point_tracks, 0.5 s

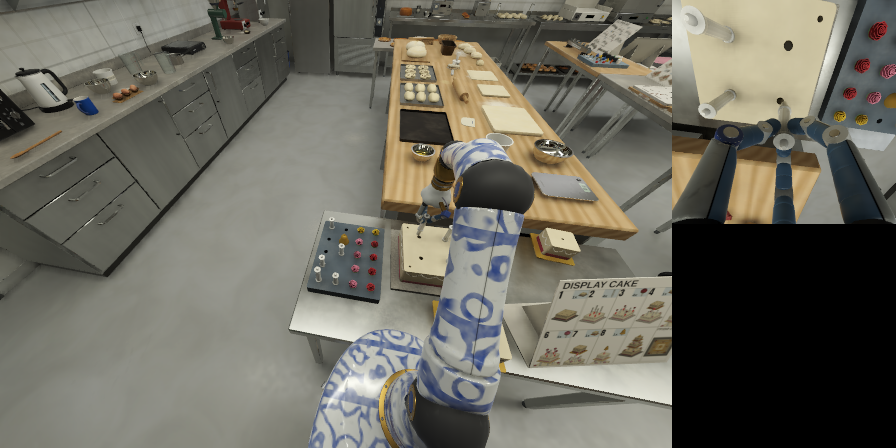R 313 -19 805, -1 65 76, -86 -39 32, 10, tips 0 -13 145, 12 7 145, -12 7 145. Base. Camera 801, 0 -65 -76
0: (436.5, 191.4, 0.714)
1: (429.1, 219.1, 0.800)
2: (420.4, 215.8, 0.810)
3: (0.000, -0.013, 0.145)
4: (0.012, 0.007, 0.145)
5: (-0.012, 0.007, 0.145)
base: (0.000, 0.000, 0.000)

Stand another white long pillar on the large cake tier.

0: (438.5, 191.2, 0.714)
1: (429.5, 218.3, 0.802)
2: (423.8, 216.2, 0.808)
3: (0.000, 0.003, 0.137)
4: (-0.009, -0.007, 0.131)
5: (0.009, -0.005, 0.131)
